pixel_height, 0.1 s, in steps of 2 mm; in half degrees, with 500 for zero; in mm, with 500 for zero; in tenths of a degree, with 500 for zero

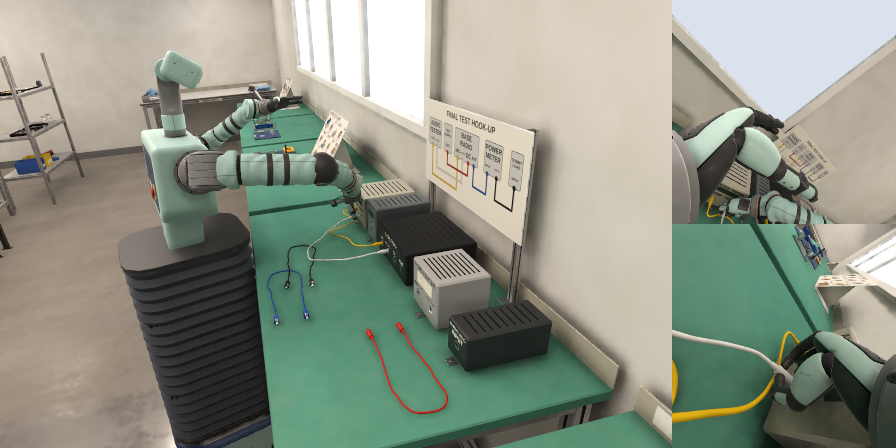R 20 668 1501, 19 98 3, -18 0 98, 2, tips 15 28 90, 15 47 92, 5 37 53. L -195 242 1670, 44 -18 -88, -90 -3 -44, 81, tips 13 10 103, 18 -89 104, 3 -89 105. Base. Camera 1553, -3 42 91, 100 7 0

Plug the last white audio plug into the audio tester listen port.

R352217443500500500498t501505498i501495497m500500500 L288099656500500500500 B500500500
